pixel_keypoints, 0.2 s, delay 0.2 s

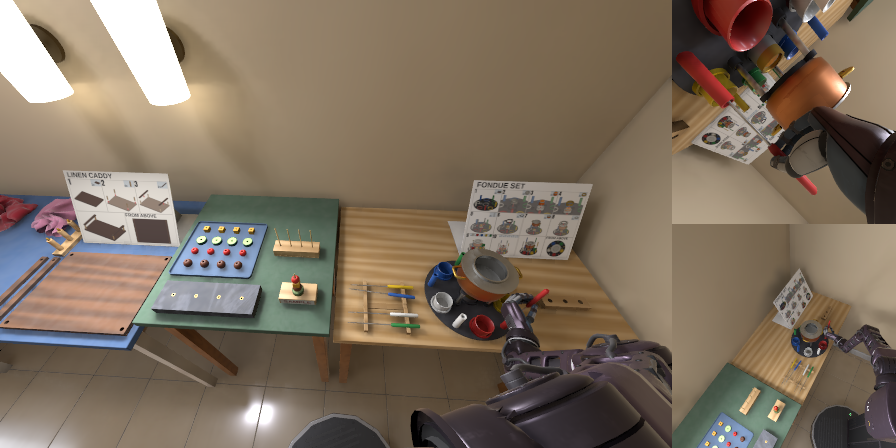R 536 222 683, 88 -36 30, -46 -55 70, 8, tips 12 28 105, 17 50 105, 3 49 105, -11 46 102, -23 45 92. Base. Head -17 47. Camera 822, 0 -68 -73

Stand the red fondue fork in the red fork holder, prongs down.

R660650505693623509686615501t500500500i500500501m500499500r500499500l500500500 B500500500
